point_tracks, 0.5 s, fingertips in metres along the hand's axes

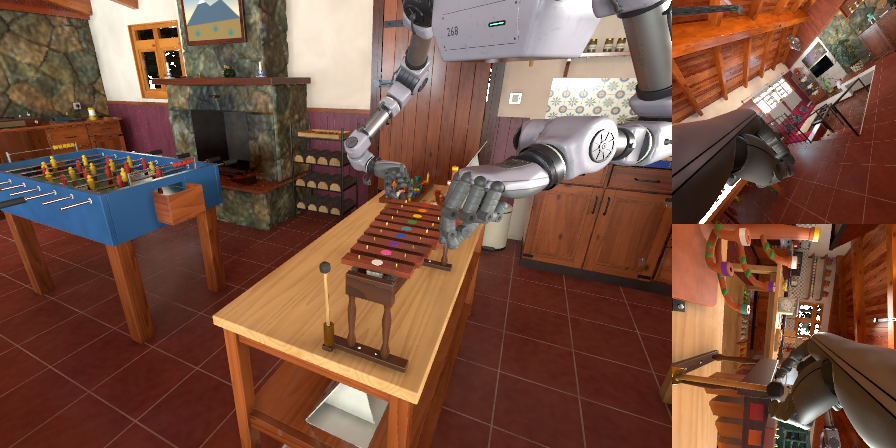R 215 -96 1159, 14 79 -60, 98 -21 -5, 17, tips 15 24 124, 22 69 126, 5 44 67, -12 42 59, -27 38 54. L 160 19 492, -44 89 12, 84 36 42, 0, tips 15 -42 124, 21 -52 126, 5 -50 125, -12 -41 60, -27 -39 54. Base. Camera 574, -1 -92 -38
0: (392.4, 167.9, 1.232)
1: (395.5, 194.7, 1.160)
2: (406.8, 192.2, 1.158)
3 thumb: (0.015, 0.024, 0.124)
4 index: (0.022, 0.069, 0.126)
5 middle: (0.005, 0.044, 0.067)
6 ring: (-0.012, 0.042, 0.059)
7 little: (-0.027, 0.038, 0.054)
10: (494.3, 157.5, 0.477)
11: (456.0, 239.1, 0.496)
12: (445.9, 234.1, 0.488)
13 thumb: (0.015, -0.042, 0.124)
14 index: (0.021, -0.052, 0.126)
15 middle: (0.005, -0.050, 0.125)
16 ring: (-0.012, -0.041, 0.060)
17 little: (-0.027, -0.039, 0.054)
base: (0.000, 0.000, 0.000)

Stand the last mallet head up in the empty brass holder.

0: (392.5, 165.5, 1.228)
1: (395.5, 192.2, 1.157)
2: (407.1, 189.7, 1.155)
4 index: (0.022, 0.070, 0.126)
5 middle: (0.005, 0.043, 0.073)
6 ring: (-0.011, 0.040, 0.066)
7 little: (-0.027, 0.038, 0.059)
10: (494.3, 157.5, 0.477)
11: (456.0, 239.1, 0.496)
12: (445.8, 234.1, 0.488)
13 thumb: (0.016, -0.047, 0.123)
14 index: (0.021, -0.050, 0.125)
15 middle: (0.005, -0.048, 0.125)
17 little: (-0.027, -0.038, 0.055)
